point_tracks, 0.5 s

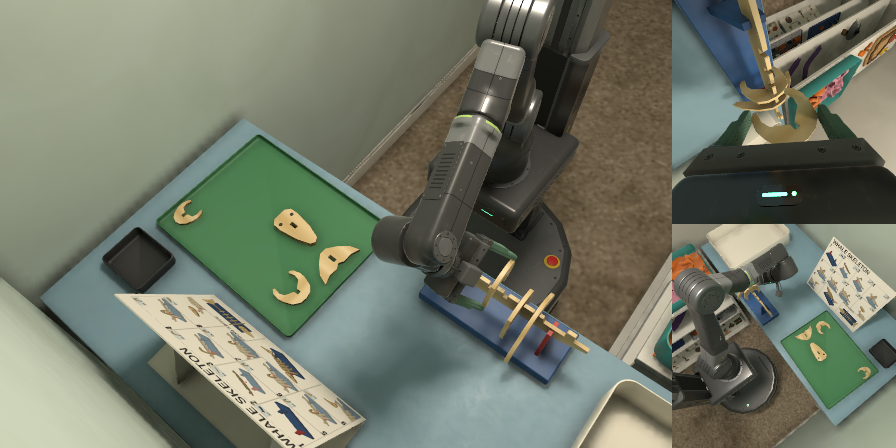R 275 99 1072, 78 32 54, 49 -85 -19, 95. Base. Camera 1185, -7 -52 -85
0: (445.2, 259.1, 1.007)
1: (473.9, 306.0, 1.083)
2: (509.1, 251.5, 1.061)
base: (0.000, 0.000, 0.000)

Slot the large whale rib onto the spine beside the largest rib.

0: (452.5, 273.7, 1.079)
1: (484.4, 312.8, 1.151)
2: (514.0, 267.1, 1.124)
